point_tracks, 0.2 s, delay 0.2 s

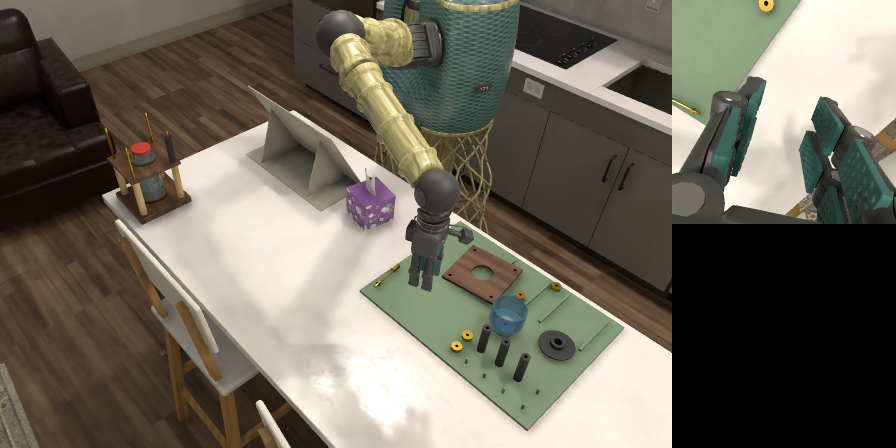R 194 108 1275, 0 74 68, -45 60 -66, 40. Base. Camera 1250, 1 -74 -67
0: (429.8, 232.7, 1.194)
1: (428.4, 263.6, 1.295)
2: (418.9, 281.7, 1.256)
base: (0.000, 0.000, 0.000)

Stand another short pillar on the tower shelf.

0: (428.9, 232.3, 1.195)
1: (427.7, 263.4, 1.295)
2: (418.2, 281.5, 1.256)
base: (0.000, 0.000, 0.149)
